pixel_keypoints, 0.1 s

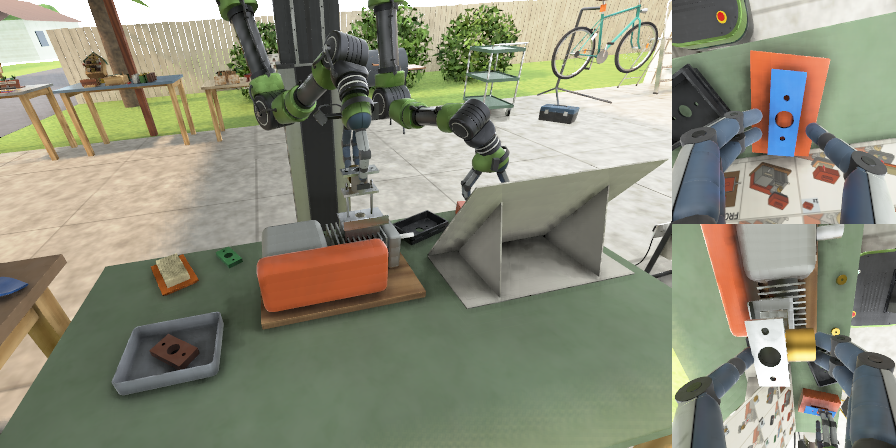R 47 -119 715, 6 90 44, -20 -42 89, 60, tips 0 -38 145, 12 39 147, -12 39 147. L 414 -70 934, 5 86 52, 100 -1 -8, 48, tips 0 33 145, 12 -32 146, -12 -32 147. Base. Camera 532, -6 -85 -52

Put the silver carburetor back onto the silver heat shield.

R519355525525445534517432514t500513498i500489499m500489499 L652410510654469510633470509t500500500i500500500m500500500 B500500500
